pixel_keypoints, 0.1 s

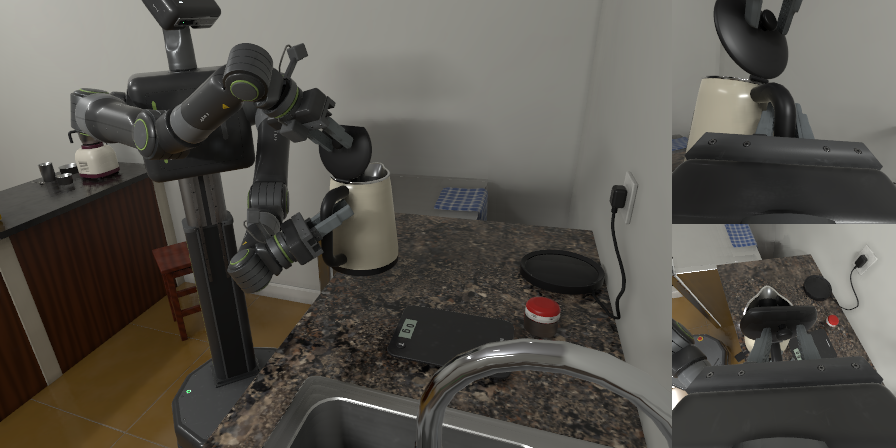R 1 -149 820, 64 38 67, 72 -1 -69, 36. L 15 -27 842, 84 -55 1, 25 37 -89, 23. Camera 580, -6 -91 -40

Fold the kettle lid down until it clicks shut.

R452322500492379493507374508 L455529501508478510506471486
